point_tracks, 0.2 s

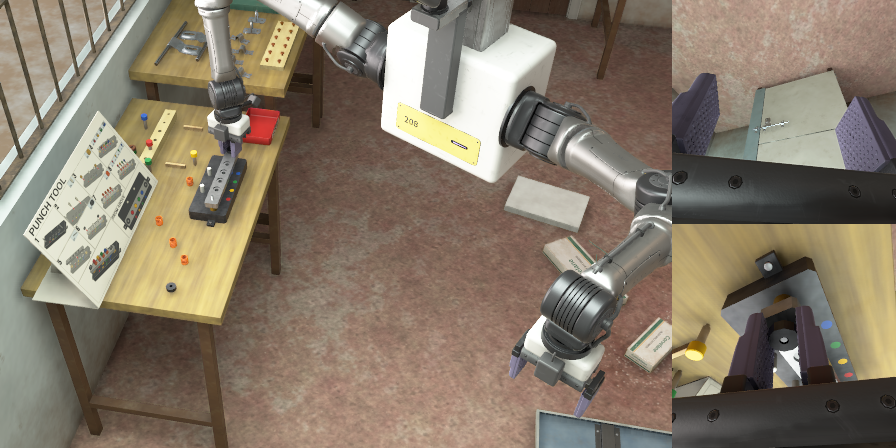R -271 -195 2133, -2 72 69, 90 31 -30, 21. L 310 230 1194, -2 72 70, 78 45 -43, 94. Base. Camera 1428, 2 -72 -70
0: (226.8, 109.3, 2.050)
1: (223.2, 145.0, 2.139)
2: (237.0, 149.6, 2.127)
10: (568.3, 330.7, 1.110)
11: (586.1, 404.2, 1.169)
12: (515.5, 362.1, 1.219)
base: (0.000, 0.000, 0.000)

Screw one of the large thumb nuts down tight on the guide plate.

0: (226.9, 109.2, 2.050)
1: (227.3, 145.5, 2.138)
2: (232.8, 148.8, 2.129)
10: (568.3, 330.8, 1.110)
11: (586.1, 404.2, 1.169)
12: (515.4, 362.1, 1.219)
